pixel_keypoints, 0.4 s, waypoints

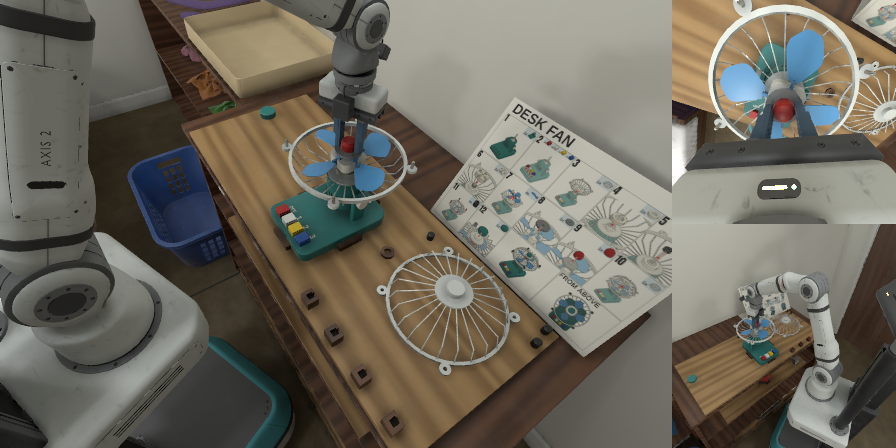R 25 -157 708, -4 63 78, 87 40 -28, 31. Base. Camera 674, 3 -63 -78

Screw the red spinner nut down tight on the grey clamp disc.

R517291502510366510515387492 B500500500
